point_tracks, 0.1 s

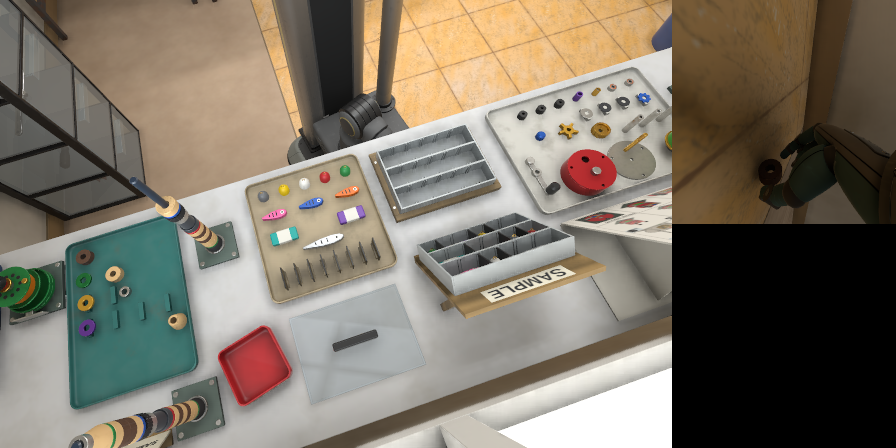R 203 263 1378, -65 47 60, 31 88 -35, 27, tips 13 12 105, 12 67 106, 6 37 63. Base. Camera 1419, -6 -35 -93
0: (409.8, 278.2, 1.307)
1: (384.0, 283.8, 1.386)
2: (388.3, 295.1, 1.370)
3: (0.013, 0.012, 0.105)
4: (0.012, 0.067, 0.106)
5: (0.006, 0.037, 0.063)
base: (0.000, 0.000, 0.000)

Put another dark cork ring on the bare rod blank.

0: (408.4, 278.9, 1.315)
1: (382.9, 284.5, 1.395)
2: (387.1, 295.7, 1.378)
5: (0.006, 0.037, 0.062)
